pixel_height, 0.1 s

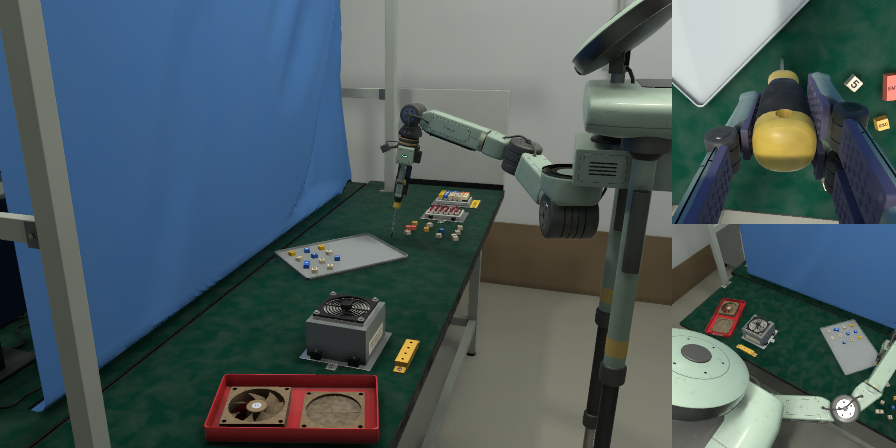R 196 528 1933, -16 99 1, 26 3 96, 30. Base. Camera 712, -1 31 95, 100 2 0

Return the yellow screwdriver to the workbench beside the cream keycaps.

R397193167504489501491 B500500500
